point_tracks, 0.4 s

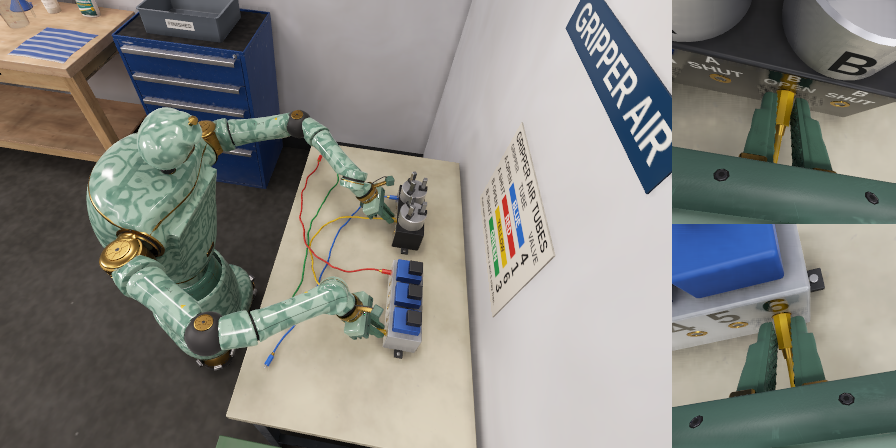R 117 289 975, 61 57 56, -17 78 -61, 14. L 184 -22 1214, 62 56 55, -17 78 -61, 14. Base. Camera 1004, 5 -60 -80
0: (352.6, 310.1, 0.908)
1: (378.6, 323.2, 0.985)
2: (377.4, 335.0, 0.965)
10: (368.9, 195.3, 1.148)
11: (388.7, 220.4, 1.203)
12: (389.4, 212.8, 1.224)
base: (0.000, 0.000, 0.000)

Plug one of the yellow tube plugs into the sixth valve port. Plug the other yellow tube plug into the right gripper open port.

0: (352.6, 310.4, 0.908)
1: (378.6, 320.7, 0.990)
2: (376.8, 338.1, 0.961)
10: (368.6, 195.5, 1.149)
11: (388.2, 222.4, 1.199)
12: (389.3, 211.2, 1.229)
